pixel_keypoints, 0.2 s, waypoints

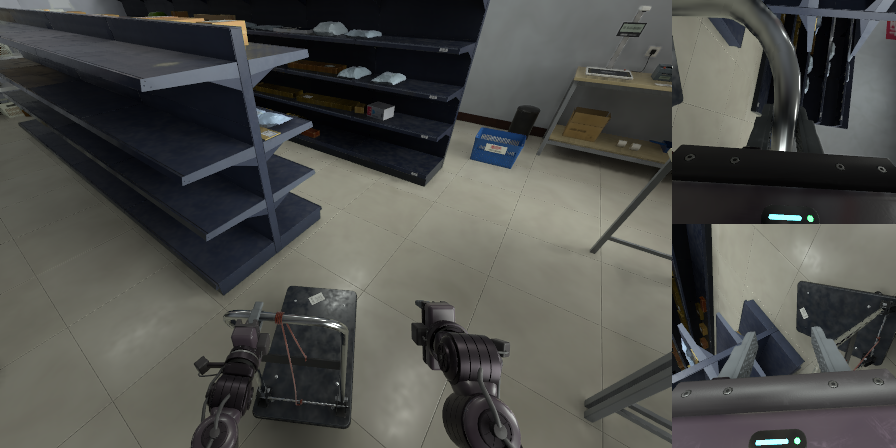R 189 212 592, 0 9 100, 0 100 -9, 60. L -198 224 692, 1 -50 86, 1 -86 -50, 23. Base. Head 0 40. Camera 1416, 0 -76 -65

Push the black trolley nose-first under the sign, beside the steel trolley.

R607670498 L409692498423623507424631490 B506507496
